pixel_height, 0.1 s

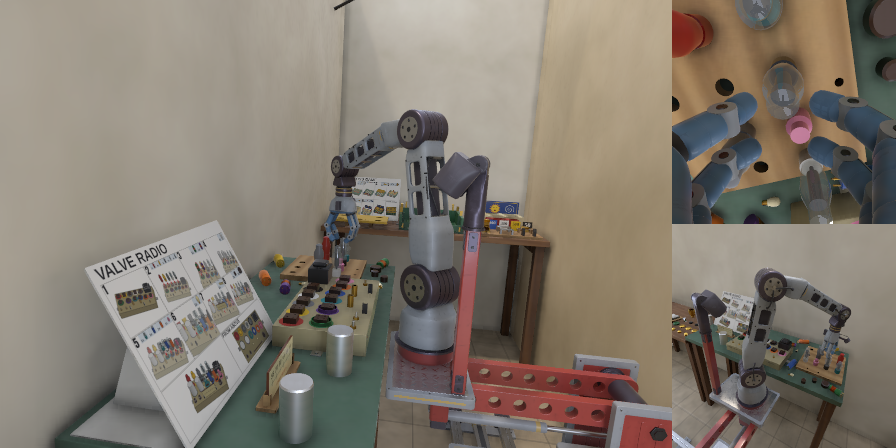R 33 318 1507, 0 100 0, 91 0 -42, 34, tips 18 -25 147, 18 25 147, -18 25 147, -18 -25 147. Base. Camera 426, 1 18 98, 100 -4 0

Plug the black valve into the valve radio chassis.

R340240096500500500492t500506500i500495500m500495500r500505500 B500500500
